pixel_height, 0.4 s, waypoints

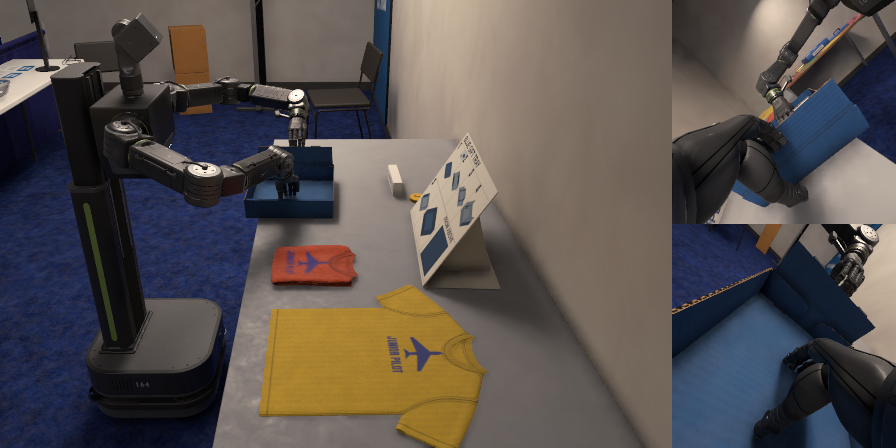R -161 795 1694, 1 100 2, 15 -2 99, 77, tips 13 -5 105, 18 84 106, 4 84 105, -11 85 103, -23 84 88. L -146 715 1934, 0 93 -38, -1 38 93, 56, tips 13 -5 105, 18 -74 105, 3 -74 106, -10 -74 102, -23 -76 91. Base. Camera 808, 0 46 89, 100 -1 0

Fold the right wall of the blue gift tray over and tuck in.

R284202001497500502502t500501500i500500500m498507500l500501500 L292150099504500500501t500500500i500500501m500498500r500500500l500500500 B500500500
